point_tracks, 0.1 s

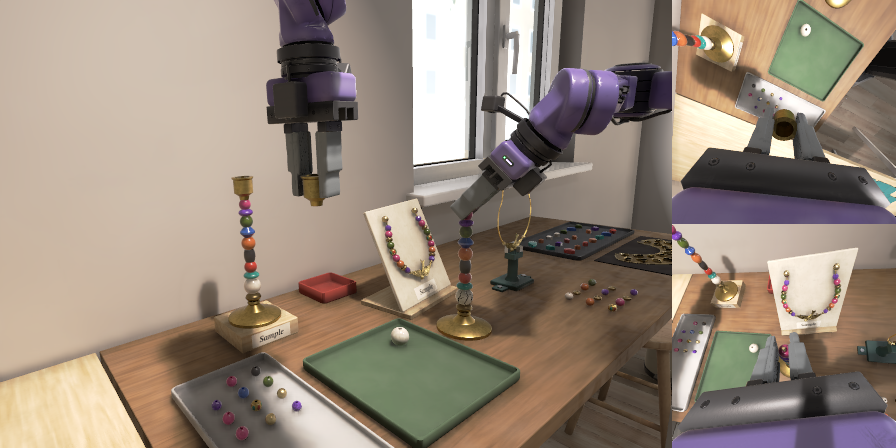R 202 -27 672, -52 62 58, 61 -20 76, 18. L -24 -45 509, 4 98 22, 82 9 -57, 30. Base. Camera 332, -5 -98 -22
0: (524.4, 150.6, 0.602)
1: (459.6, 208.0, 0.658)
2: (468.9, 203.9, 0.687)
10: (308.9, 78.1, 0.483)
11: (331.9, 185.5, 0.494)
12: (298.6, 183.8, 0.523)
base: (0.000, 0.000, 0.000)

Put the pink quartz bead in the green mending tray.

0: (524.3, 148.6, 0.602)
1: (460.1, 206.0, 0.659)
2: (468.2, 202.4, 0.684)
10: (309.2, 77.9, 0.483)
11: (321.8, 184.7, 0.503)
12: (308.4, 184.1, 0.515)
